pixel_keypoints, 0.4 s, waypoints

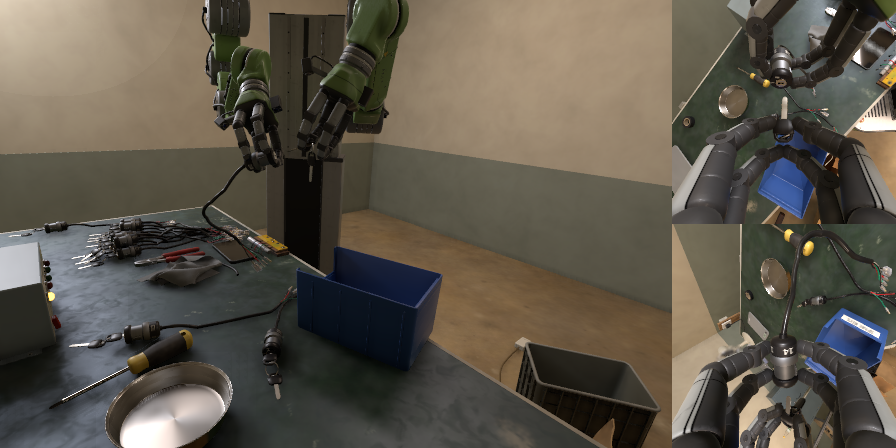R -138 -123 662, 18 86 -48, 26 43 87, 23, tips 18 -19 146, 18 20 146, -18 22 145, -18 -21 147. L -39 -137 648, -46 88 13, 18 -5 98, 15, tips 18 15 145, 18 -16 146, -18 -5 145, -18 4 145. Camera 416, 5 -95 -31

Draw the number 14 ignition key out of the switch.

R401306380401377380401394366t500512496i500483494m500484494r500515495 L531291456511395448507392469t500473485i500542472m500537471r500463470
